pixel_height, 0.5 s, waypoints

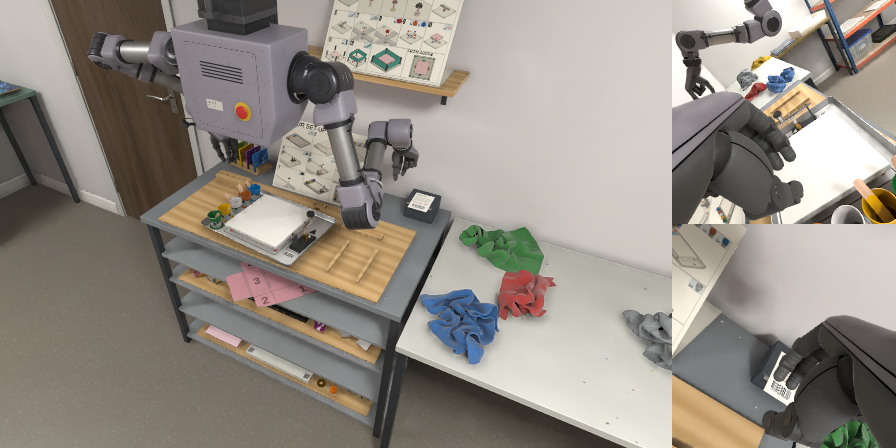R 236 766 1283, -4 100 -7, 45 9 89, 31, tips 15 24 124, 22 69 125, 5 70 125, -11 40 66, -27 38 59. L -390 776 1383, 16 97 -18, -81 23 54, 20, tips 15 -29 124, 22 -64 125, 5 -64 125, -11 -40 66, -27 -38 60. Base. Camera 1019, 1 61 79, 100 -2 0

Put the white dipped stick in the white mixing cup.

done
